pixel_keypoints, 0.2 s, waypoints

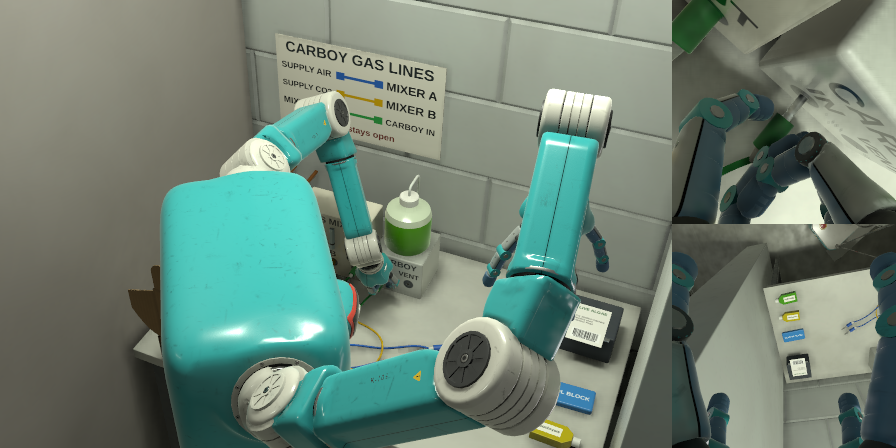R 259 58 1062, 1 78 63, -17 -62 77, 126, tips 0 -73 123, 72 0 123, 0 72 123, -72 0 123. L 105 136 2020, 22 40 89, 36 -88 31, 0, tips 0 -23 80, 18 0 123, 0 6 96, -18 0 123. Base. Camera 1426, -2 -78 -63

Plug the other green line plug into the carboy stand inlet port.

R722453500 L532563498544584498541596498t500500505i500500500m500508488r500500500 B500500500
